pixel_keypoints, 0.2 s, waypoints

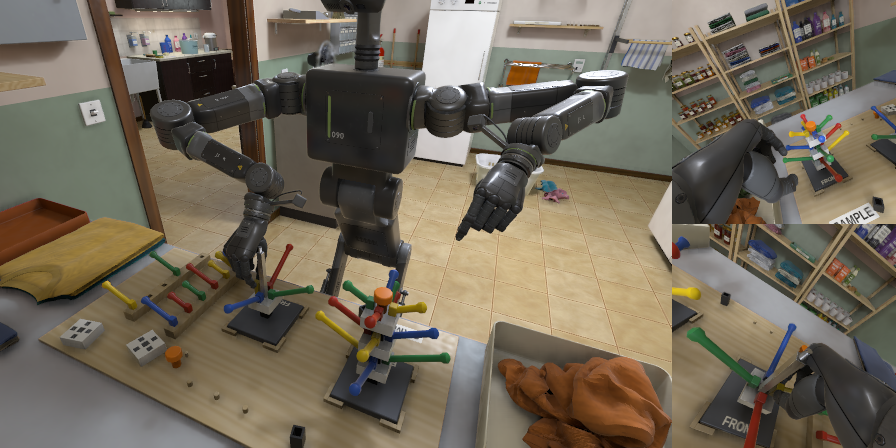R -179 126 811, 7 89 45, -47 43 -78, 0, tips 15 36 124, 16 58 125, 7 44 67, -10 40 60, -20 38 54. L 227 11 650, -43 82 38, 39 -21 90, 18, tips 15 -24 124, 15 -69 125, 7 -43 74, -10 -40 66, -21 -39 59. Base. Camera 644, 2 -86 -50

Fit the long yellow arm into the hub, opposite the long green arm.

R410516506421582502418588509t505535481i508464479m500500500r500500500l501500500 L665421500625504504624512496t500500500i500500500m500500500r500500500l500500500 B500500500
